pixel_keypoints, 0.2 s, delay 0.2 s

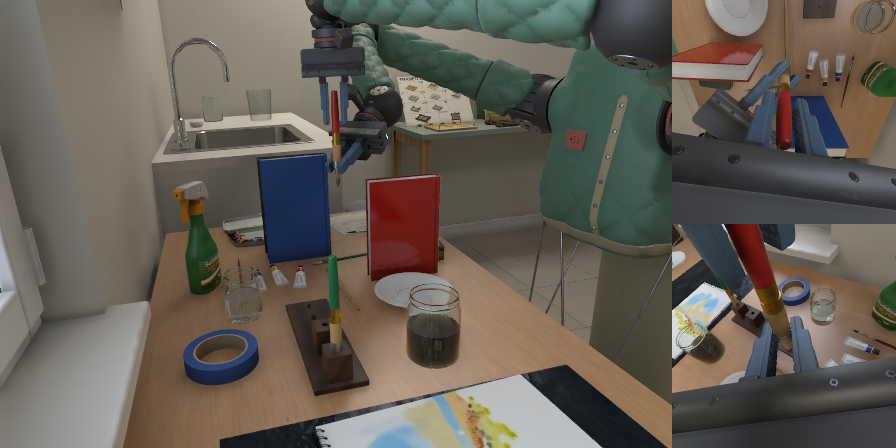R 2 -111 918, -47 67 -58, -84 -14 52, 16. L -1 -196 890, 4 95 32, -100 5 0, 21. Base. Camera 439, -4 -95 -32

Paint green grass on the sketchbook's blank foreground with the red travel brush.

R527359500504412504495410496 L494237500490342484505337516 B500500500
